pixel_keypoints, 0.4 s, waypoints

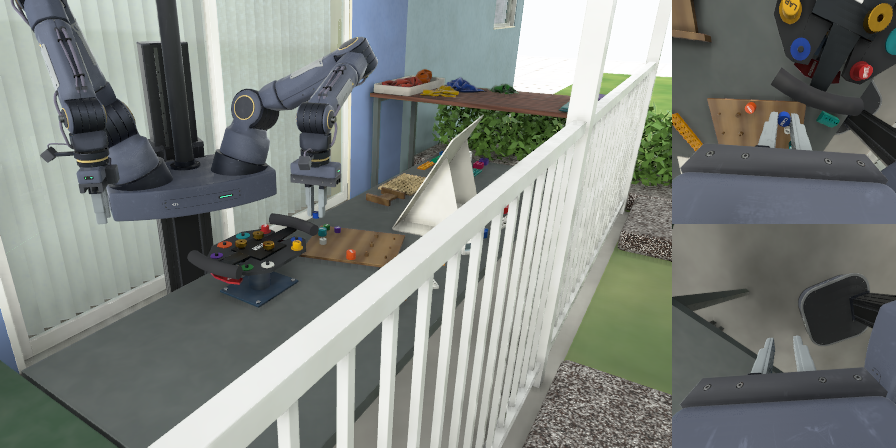R -523 -19 1168, 0 92 39, -20 -38 90, 27. L -47 -31 1251, 0 92 39, -95 -13 30, 17. Base. Camera 597, 0 -92 -39

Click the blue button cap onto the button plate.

R259409500 L461409435458485436466487439 B500500500
